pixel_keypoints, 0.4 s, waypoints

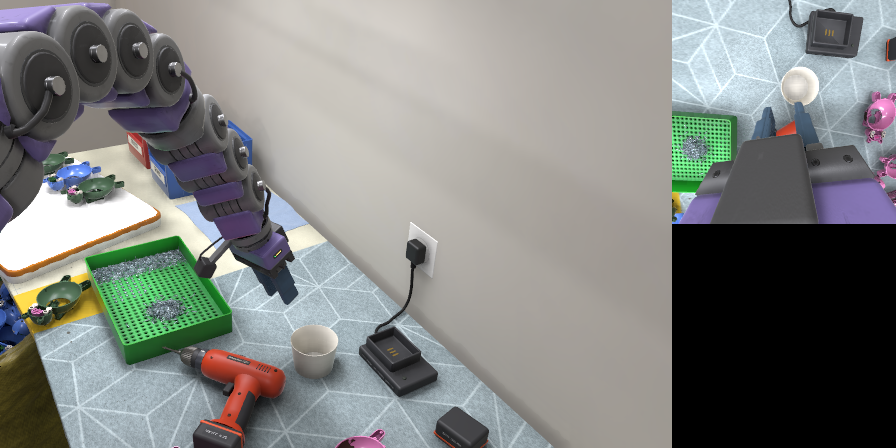R -91 109 1070, 29 72 63, 72 27 -64, 30. Base. Camera 797, 4 -86 -51

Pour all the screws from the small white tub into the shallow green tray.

R416515496432586496453600496 B500500500
